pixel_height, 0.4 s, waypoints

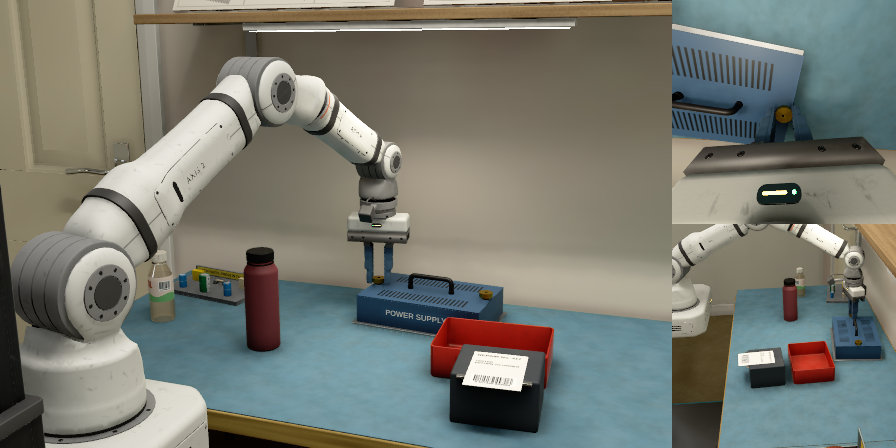R 73 476 1495, 0 100 1, -98 0 20, 22. Base. Camera 546, 0 24 97, 100 2 0

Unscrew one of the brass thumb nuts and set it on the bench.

R378275071499400498478 B500500500
